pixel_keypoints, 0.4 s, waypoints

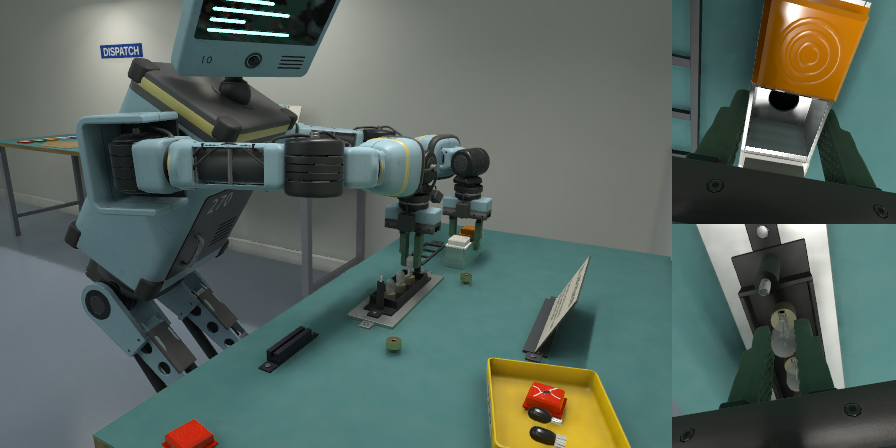R 164 80 1074, -1 96 26, 86 14 -50, 18. L 330 49 1260, 1 96 28, 85 14 -50, 50. Base. Camera 442, 0 -96 -28

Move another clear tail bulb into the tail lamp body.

R576481503566558501579562504 L630459500638530502614524499 B500500500
